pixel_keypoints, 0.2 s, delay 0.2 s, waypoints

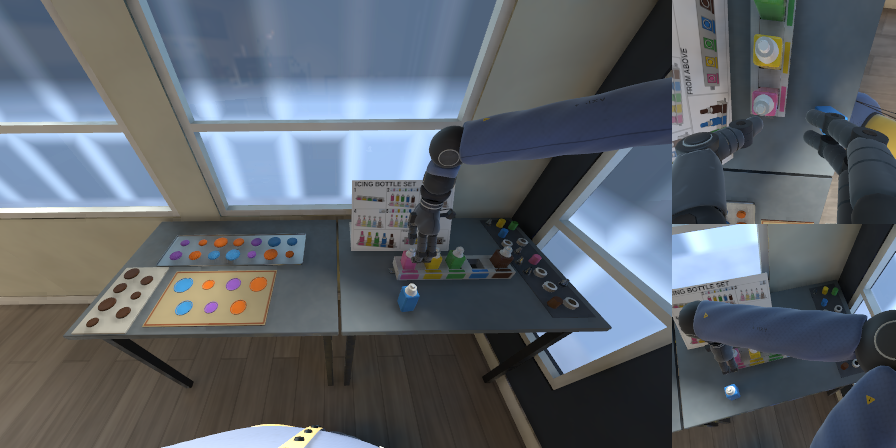R 268 83 753, 1 75 66, 4 66 -75, 55, tips 0 -39 176, 15 38 178, -15 38 178. Base. Camera 1526, 0 -75 -66

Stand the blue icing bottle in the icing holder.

R589527395575552415585585397t500500500i500500500m500500500 B500500500
